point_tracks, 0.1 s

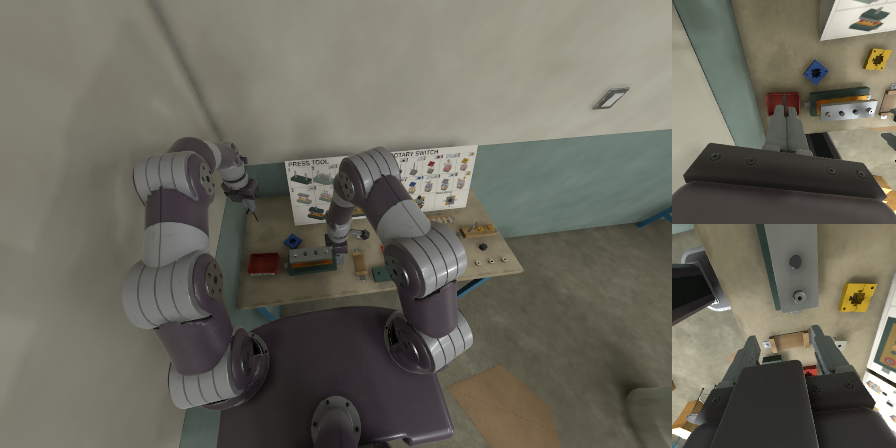R 10 105 842, 1 56 83, -13 -82 56, 75. L -299 -60 783, -1 56 83, 98 15 -9, 4. Camera 890, 0 -57 -82
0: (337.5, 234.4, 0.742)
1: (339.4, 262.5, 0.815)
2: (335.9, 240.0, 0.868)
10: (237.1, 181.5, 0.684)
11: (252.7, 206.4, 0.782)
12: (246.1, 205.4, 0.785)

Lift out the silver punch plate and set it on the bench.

0: (321.3, 232.2, 0.747)
1: (324.0, 260.6, 0.819)
2: (321.5, 238.4, 0.872)
10: (237.0, 181.5, 0.684)
11: (252.0, 206.3, 0.782)
12: (246.6, 205.5, 0.784)
